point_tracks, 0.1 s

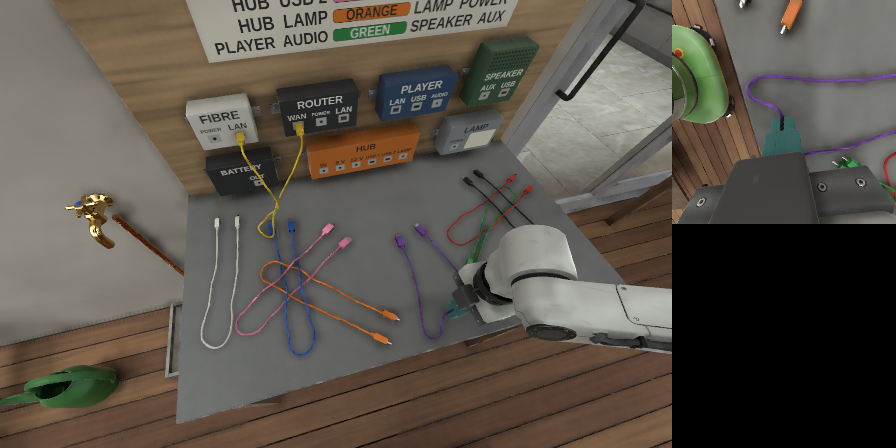R 243 174 547, -11 57 82, -24 -81 53, 3. Base. Head -14 57. Camera 602, 0 -54 -84
0: (489.4, 286.7, 0.450)
1: (457.7, 314.6, 0.541)
2: (452.3, 303.4, 0.554)
base: (0.000, 0.000, 0.000)
head: (-0.244, 0.995)

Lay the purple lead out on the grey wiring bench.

0: (484.4, 293.3, 0.465)
1: (454.4, 318.5, 0.558)
2: (449.8, 308.9, 0.569)
